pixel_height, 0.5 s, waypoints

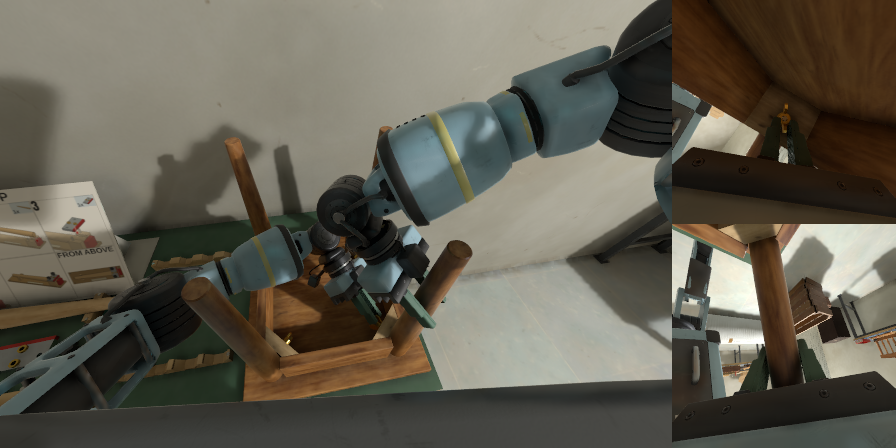R 147 361 148, 63 64 -44, 57 0 82, 37. L 83 534 201, 56 55 -62, 53 33 78, 11. Base. Camera 613, 0 75 66, 100 0 0

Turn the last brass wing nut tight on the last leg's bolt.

R427306248501500501490 L372314078500500500489 B500500500
